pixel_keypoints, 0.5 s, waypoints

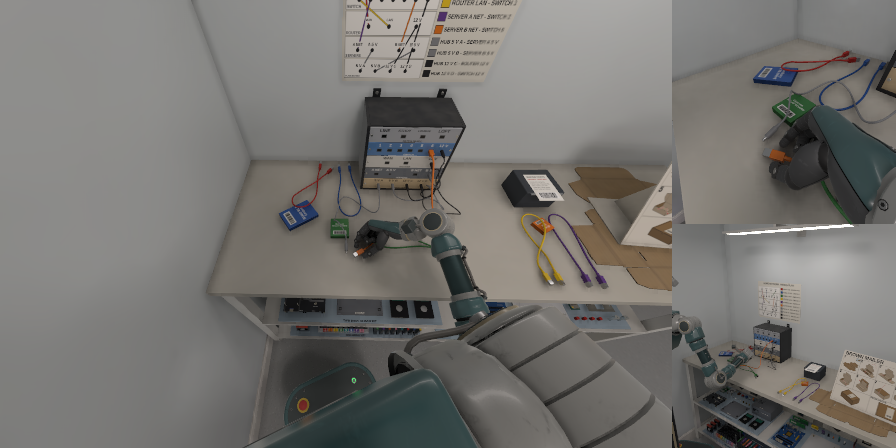R 76 75 704, -54 74 40, -56 -68 47, 13, tips 16 27 124, 15 66 125, 6 43 74, -10 40 66, -21 39 59. Base. Camera 633, 0 -58 -82

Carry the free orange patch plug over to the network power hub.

R550492503527541507522533499t499509500i501490500m500500500r500500500l500500500 B500500500
